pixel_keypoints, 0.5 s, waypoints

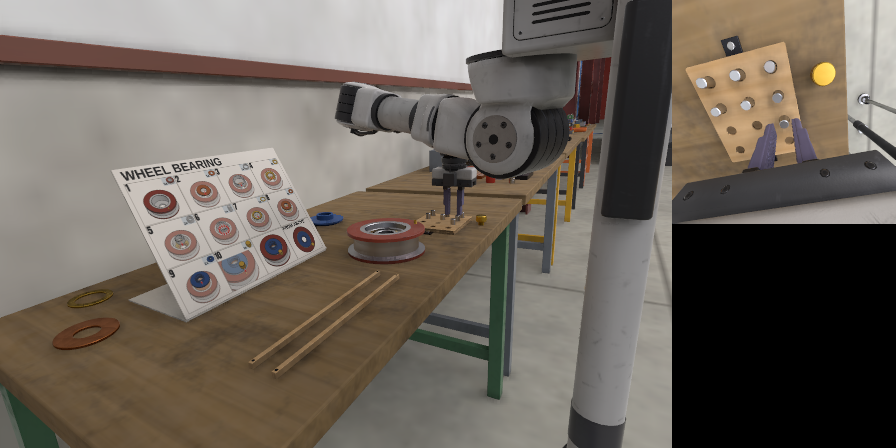R 334 -38 1120, 7 96 27, 83 10 -56, 23. Base. Camera 324, -7 -96 -25

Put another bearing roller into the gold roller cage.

R616425504608487504623488504 B500500500
